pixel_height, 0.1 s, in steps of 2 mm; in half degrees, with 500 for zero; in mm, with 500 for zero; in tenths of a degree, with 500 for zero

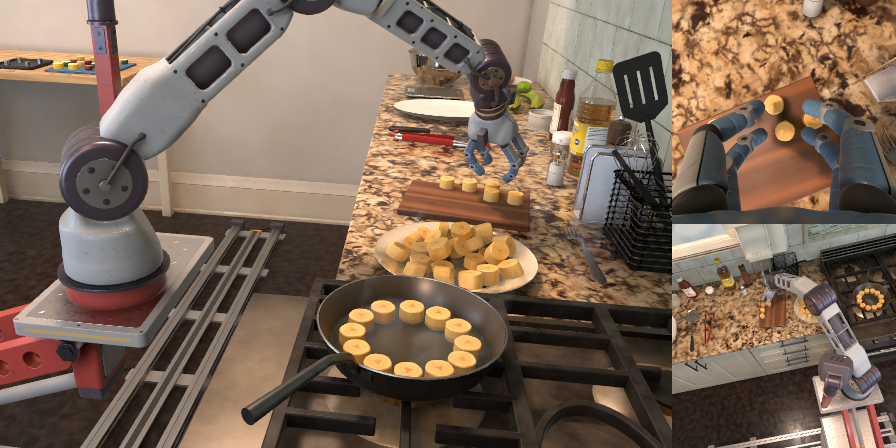R 350 399 1242, 29 87 39, 80 0 -60, 40, tips 18 -28 147, 18 28 147, -18 28 147, -18 -29 147. Base. Camera 1398, 1 40 92, 100 -3 0

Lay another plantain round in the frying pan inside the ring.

R496167498500500500501t500500500i500500500m500500500r500500500 B500500500
